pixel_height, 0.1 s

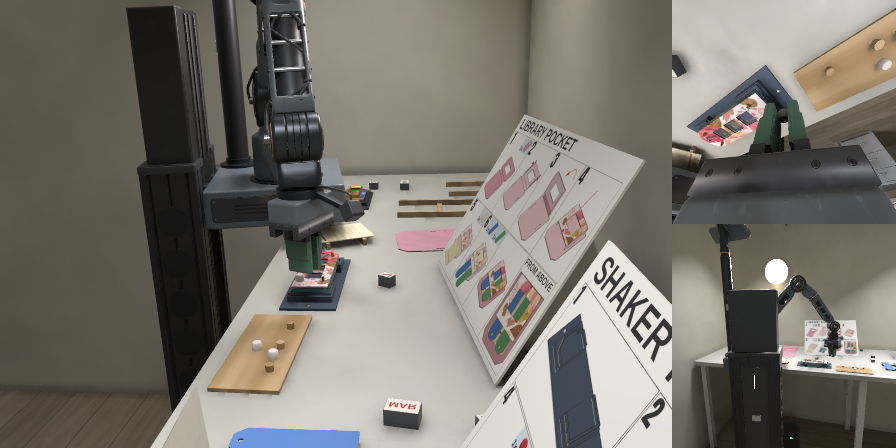R -62 319 883, 0 100 -1, -52 -1 -85, 13. Base. Camera 401, -1 28 96, 100 5 0

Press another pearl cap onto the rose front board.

R316259071501488500487 B500500500
